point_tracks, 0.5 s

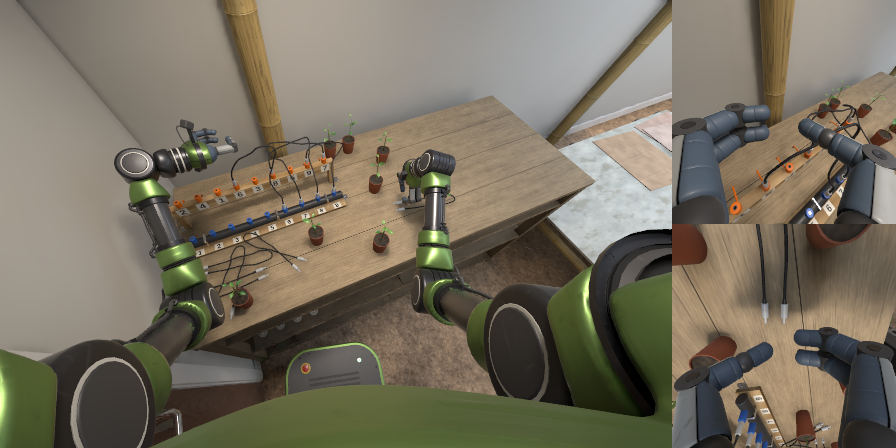R 249 -103 933, -3 52 85, 30 82 -49, 21, tips 0 -20 129, 12 18 130, -12 18 130. L -324 -250 733, 24 -63 74, 97 22 -12, 28, tips 0 23 129, 12 -22 131, -12 -22 130. Base. Camera 1707, 0 -51 -86
0: (412.9, 171.8, 0.831)
1: (401.0, 190.4, 0.943)
2: (405.9, 198.9, 0.923)
3: (0.000, -0.020, 0.129)
4: (0.012, 0.018, 0.130)
5: (-0.012, 0.018, 0.130)
10: (195.1, 153.9, 0.645)
11: (229.6, 137.1, 0.730)
12: (214.4, 134.2, 0.736)
13: (0.000, 0.023, 0.129)
14: (0.012, -0.022, 0.131)
15: (-0.012, -0.022, 0.130)
base: (0.000, 0.000, 0.000)

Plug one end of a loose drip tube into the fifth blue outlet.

0: (416.2, 180.5, 0.884)
1: (403.9, 199.4, 0.992)
2: (407.6, 207.4, 0.969)
5: (-0.012, 0.018, 0.131)
10: (195.3, 153.9, 0.645)
11: (229.7, 137.1, 0.730)
12: (214.5, 134.2, 0.736)
13: (0.000, 0.024, 0.129)
15: (-0.012, -0.022, 0.131)
base: (0.000, 0.000, 0.001)
